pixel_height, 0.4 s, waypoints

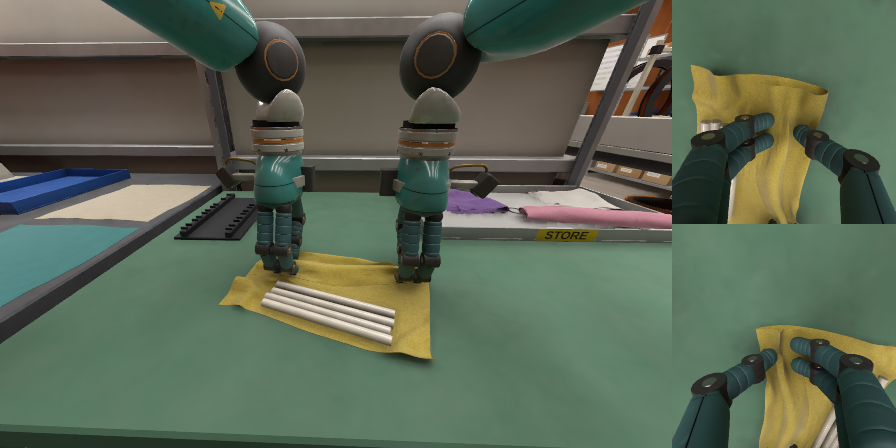R 97 195 271, 0 100 -1, -5 -1 -100, 12, tips 0 -15 145, 12 14 146, -12 14 146. L -68 195 293, 0 100 -2, 17 2 98, 18, tips 0 18 145, 12 -17 147, -12 -18 147. Base. Head 0 26. Camera 212, 0 44 90, 100 0 0

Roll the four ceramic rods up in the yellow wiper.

R407266016500500500489t500505501i500494501m500494501 L288258015499500500486t500492500i500508500m500508500
